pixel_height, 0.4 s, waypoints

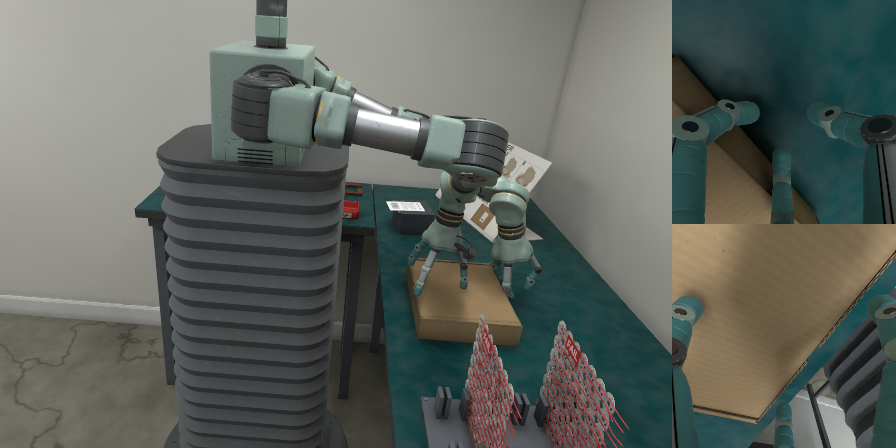R 270 584 1033, -11 99 0, -99 -11 3, 142, tips 0 -80 147, 71 41 147, -70 40 147. L 492 619 1070, 26 97 -1, 97 -26 -3, 47, tips 0 31 147, 28 -17 147, -26 -18 147. Base. Camera 661, 3 41 91, 100 -7 0

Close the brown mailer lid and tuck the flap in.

R437280071500500492499t500502501i500500500m500500500 L515287042500500500499t500500500i500500500m500503500 B500500500
